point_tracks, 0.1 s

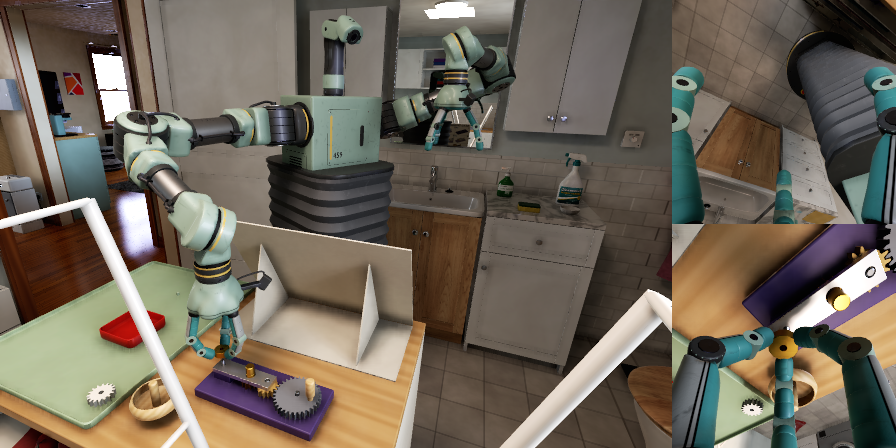R -212 229 661, -2 94 34, 0 34 -94, 22, tips 0 -19 146, 16 9 146, -17 10 146. L 304 -219 975, -2 94 34, -78 20 -59, 142, tips 0 82 147, 71 -41 147, -71 -41 147. Base. Camera 526, 2 -94 -34
0: (214.4, 290.1, 0.621)
1: (223.8, 339.7, 0.681)
2: (216.9, 354.7, 0.642)
3: (0.000, -0.019, 0.146)
4: (0.016, 0.009, 0.146)
5: (-0.017, 0.010, 0.146)
10: (452.4, 95.9, 0.934)
11: (427.9, 144.7, 0.927)
12: (463.4, 140.7, 1.023)
13: (0.000, 0.082, 0.147)
14: (0.071, -0.041, 0.147)
15: (-0.071, -0.041, 0.147)
base: (0.000, 0.000, 0.000)

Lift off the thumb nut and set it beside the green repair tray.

0: (202.9, 279.2, 0.635)
1: (214.4, 331.3, 0.688)
2: (204.6, 339.5, 0.665)
3: (0.000, -0.011, 0.142)
4: (0.006, 0.002, 0.141)
5: (-0.007, 0.004, 0.141)
10: (452.2, 95.8, 0.934)
11: (427.8, 144.6, 0.927)
12: (463.3, 140.6, 1.023)
